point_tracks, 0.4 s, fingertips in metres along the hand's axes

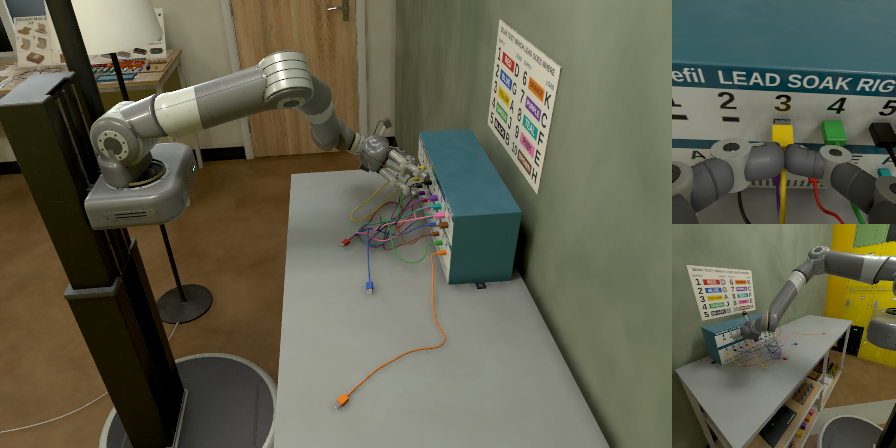R 231 -163 1548, 91 34 22, 0 53 -85, 0, tips 0 -12 158, 30 109 168, 0 9 161, -30 110 168. Base. Camera 893, -5 -83 -55
0: (377.3, 152.0, 1.522)
1: (413.7, 165.7, 1.557)
2: (414.6, 168.8, 1.540)
3 thumb: (0.000, -0.012, 0.158)
4 index: (0.030, 0.109, 0.168)
5 middle: (0.000, 0.009, 0.161)
6 ring: (-0.030, 0.110, 0.168)
base: (0.000, 0.000, 0.000)

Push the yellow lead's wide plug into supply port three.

0: (380.8, 152.3, 1.520)
1: (417.1, 166.0, 1.554)
2: (418.1, 169.0, 1.538)
3 thumb: (0.000, -0.008, 0.157)
4 index: (0.030, 0.110, 0.168)
5 middle: (0.000, 0.003, 0.158)
